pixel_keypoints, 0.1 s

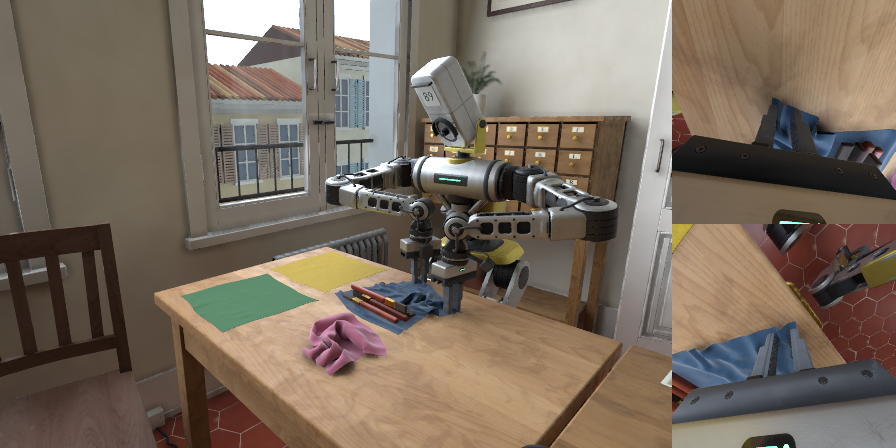R 247 162 1236, 1 97 23, 96 -7 25, 19. L 291 208 1047, 1 97 24, -85 14 -52, 20. Base. Camera 1210, -1 -97 -24

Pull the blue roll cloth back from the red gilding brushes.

R582524500576582501585581499 L616556499608627500618622497 B500500500
